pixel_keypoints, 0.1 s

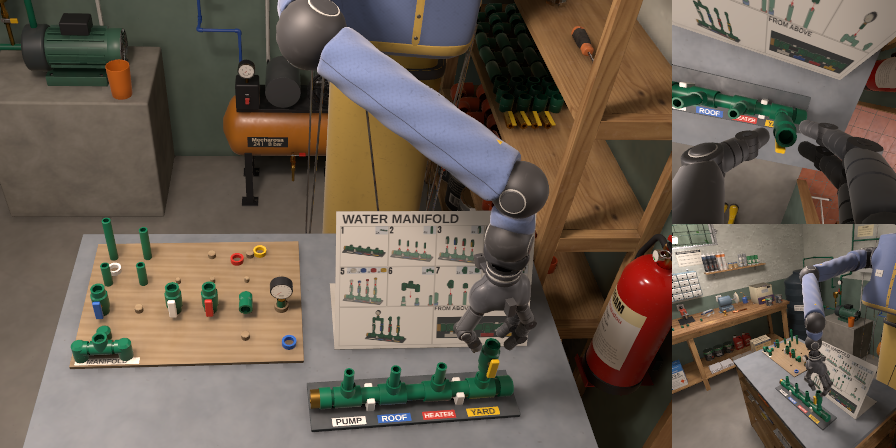R 292 216 1388, 4 73 68, 96 -22 18, 38, tips 0 -31 176, 15 29 178, -15 30 178. Base. Camera 2092, 5 -73 -68

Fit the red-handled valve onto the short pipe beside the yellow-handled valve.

R657595489632666489666653491t500494500i500506500m500505500
